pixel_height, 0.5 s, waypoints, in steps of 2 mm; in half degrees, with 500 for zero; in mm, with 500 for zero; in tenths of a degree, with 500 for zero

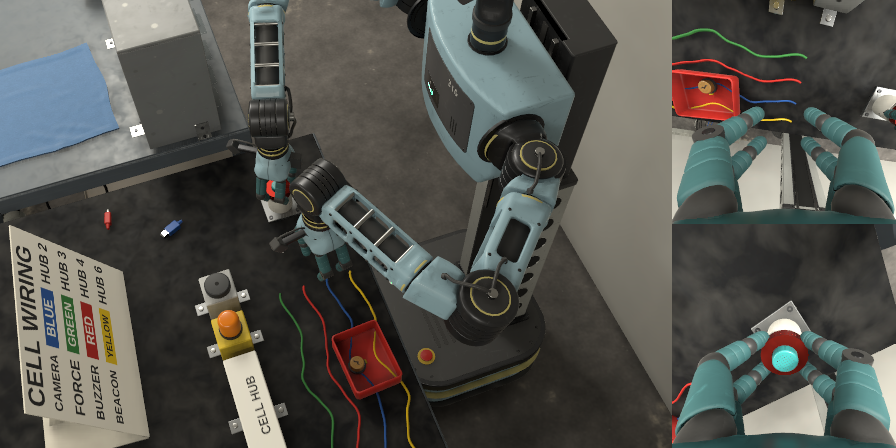R -141 1354 926, 0 100 0, 25 0 97, 31, tips 19 -22 130, 19 24 131, -19 23 130, -19 -22 130. L -49 1272 721, 0 100 0, -49 0 87, 41, tips 19 28 131, 19 -28 132, -19 -28 131, -19 28 131. Base. Camera 2344, -2 85 53, 100 2 0

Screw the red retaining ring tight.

R278187494500648500485t499515495i500475491m500478492r500522492 L322257536500500500499t500500500i500500500m500500500r500500500 B500500500
